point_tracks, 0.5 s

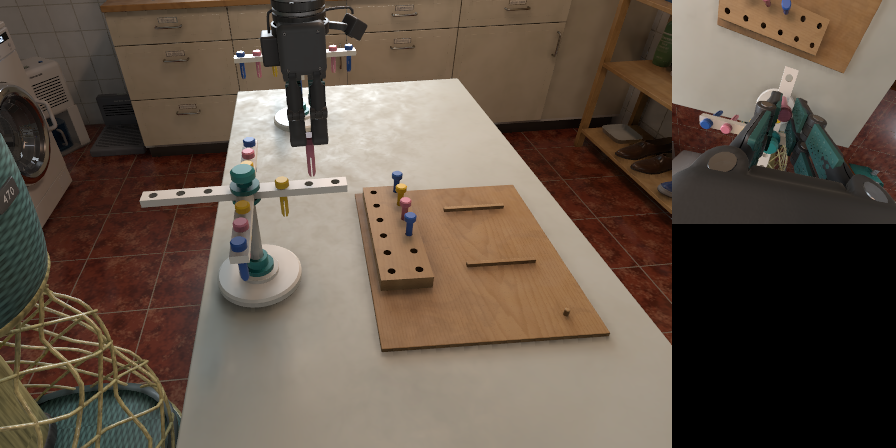R -38 -133 654, 4 79 62, 10 61 -79, 17. Base. Camera 573, -2 -79 -62
0: (300.1, 38.1, 0.580)
1: (306.5, 121.3, 0.669)
2: (308.0, 133.4, 0.640)
base: (0.000, 0.000, 0.000)

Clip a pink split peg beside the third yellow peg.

0: (296.8, 45.2, 0.585)
1: (303.6, 129.6, 0.667)
2: (304.3, 136.2, 0.651)
